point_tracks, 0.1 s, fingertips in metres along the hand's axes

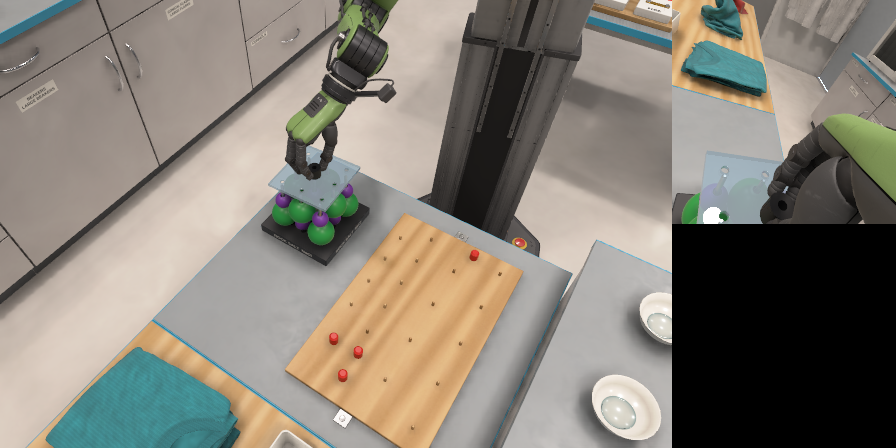R -41 -102 962, -2 72 70, -86 34 -37, 17, tips 14 28 124, 24 60 125, 7 60 126, -10 43 56. Base. Camera 843, 0 -62 -79
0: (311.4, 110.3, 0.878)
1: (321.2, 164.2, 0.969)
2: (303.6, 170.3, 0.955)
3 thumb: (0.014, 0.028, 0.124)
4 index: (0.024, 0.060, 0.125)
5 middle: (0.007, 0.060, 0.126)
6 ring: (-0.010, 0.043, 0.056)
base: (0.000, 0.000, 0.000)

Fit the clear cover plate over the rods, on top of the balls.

0: (310.5, 110.9, 0.878)
1: (317.5, 165.6, 0.966)
2: (306.8, 169.3, 0.958)
3 thumb: (0.016, 0.042, 0.120)
4 index: (0.023, 0.053, 0.123)
5 middle: (0.006, 0.054, 0.123)
